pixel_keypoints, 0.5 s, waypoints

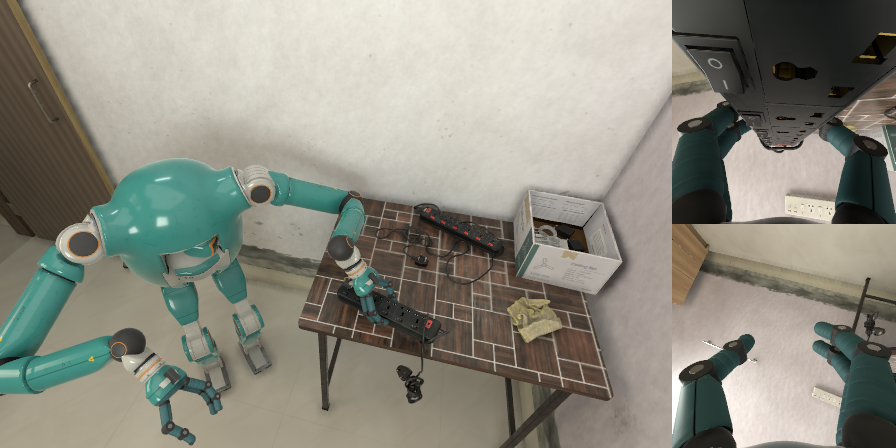R -294 433 804, 70 72 1, 32 -32 89, 66, tips 0 -42 146, 12 41 147, -12 41 147. L 149 247 1050, 58 78 24, 53 -59 61, 62, tips 0 39 145, 12 -39 146, -12 -40 146. Camera 972, 0 -73 -68

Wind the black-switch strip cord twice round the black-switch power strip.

R328734500352818497379768504t500500500i500500500m500501500 L517584462553618440541645447t500470491i500527494m500525495
